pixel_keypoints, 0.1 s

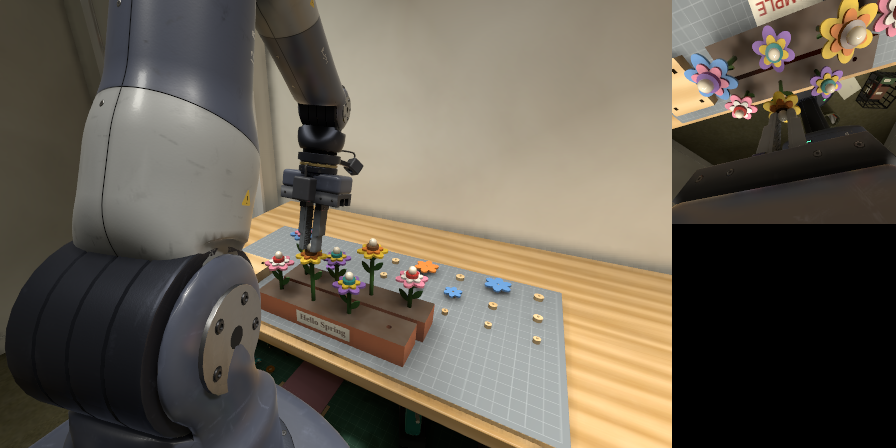R -44 33 568, -12 97 19, 86 20 -47, 12. Base. Camera 421, -1 -92 -39

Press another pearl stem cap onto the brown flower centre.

R481423497467525495480530500 B500500500
